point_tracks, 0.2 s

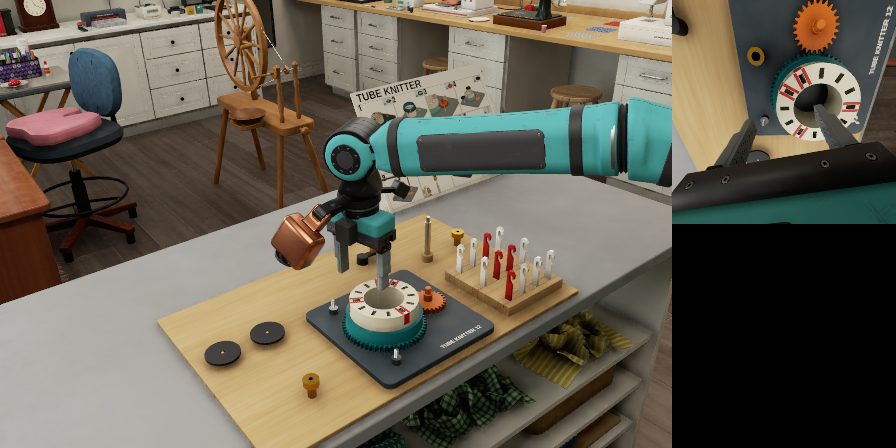R 45 83 1053, 6 88 46, 73 28 -62, 78. Camera 674, -5 -88 -46
0: (358.8, 208.9, 0.997)
1: (340.3, 263.0, 1.083)
2: (384.1, 281.8, 1.023)

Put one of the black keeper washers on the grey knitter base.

0: (310.0, 220.4, 0.987)
1: (304.2, 269.8, 1.083)
2: (325.8, 298.6, 1.002)
